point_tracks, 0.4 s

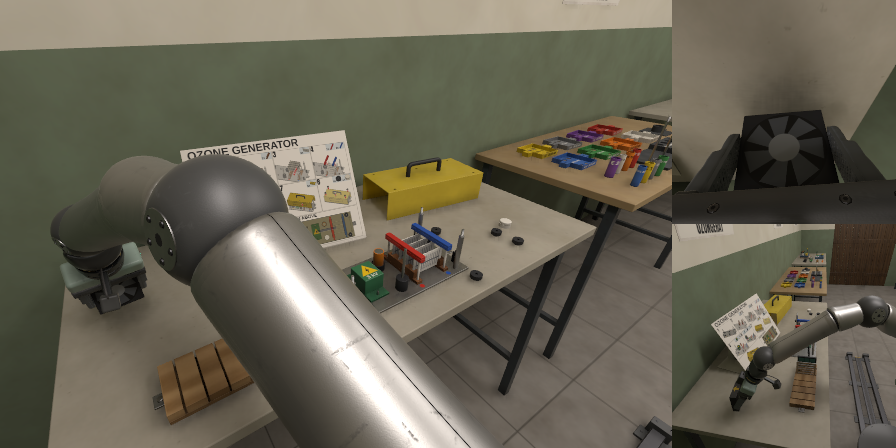R -428 131 660, -30 55 78, -78 32 -53, 79. Base. Camera 511, -1 -86 -51
0: (101.3, 261.7, 0.567)
1: (143.4, 279.8, 0.686)
2: (86.0, 301.6, 0.634)
base: (0.000, 0.000, 0.000)

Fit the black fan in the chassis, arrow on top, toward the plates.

0: (130.4, 274.8, 0.537)
1: (175.5, 293.0, 0.653)
2: (123.4, 307.6, 0.621)
